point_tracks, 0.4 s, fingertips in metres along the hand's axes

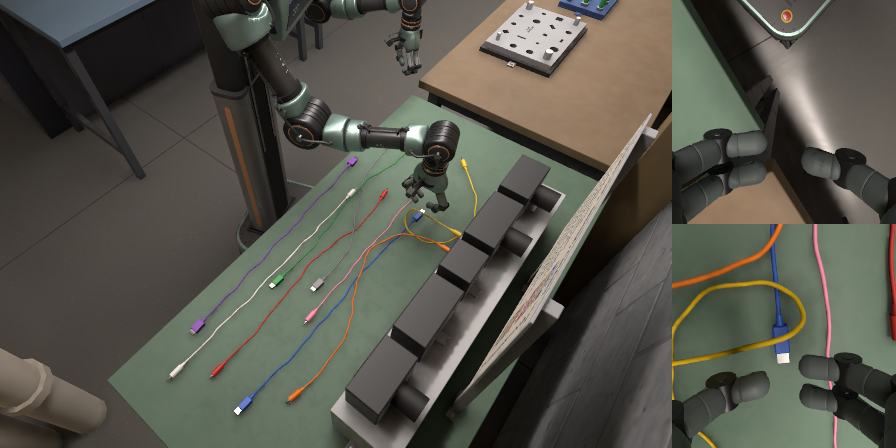R 230 -55 1130, 0 53 85, -71 -59 37, 19, tips 0 -18 129, 12 18 130, -12 18 131. L 225 -508 1405, 2 58 82, -35 -76 54, 23, tips 0 21 129, 12 -19 130, -12 -19 130. Base. Camera 954, -2 -57 -82
0: (430.8, 173.9, 1.028)
1: (428.1, 206.6, 1.123)
2: (416.4, 198.0, 1.138)
3 thumb: (0.000, -0.018, 0.129)
4 index: (0.012, 0.018, 0.130)
5 middle: (-0.012, 0.018, 0.131)
10: (408.3, 33.7, 1.306)
11: (400.9, 64.3, 1.416)
12: (406.7, 71.7, 1.393)
13 thumb: (0.000, 0.021, 0.129)
14 index: (0.012, -0.019, 0.130)
15 middle: (-0.012, -0.019, 0.130)
base: (0.000, 0.000, 0.000)

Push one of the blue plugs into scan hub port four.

0: (428.4, 181.5, 1.052)
1: (425.9, 212.8, 1.147)
2: (414.2, 204.6, 1.161)
3 thumb: (0.000, -0.019, 0.130)
10: (408.4, 33.7, 1.306)
11: (400.9, 64.3, 1.416)
12: (406.7, 71.8, 1.393)
14 index: (0.012, -0.020, 0.131)
15 middle: (-0.012, -0.020, 0.131)
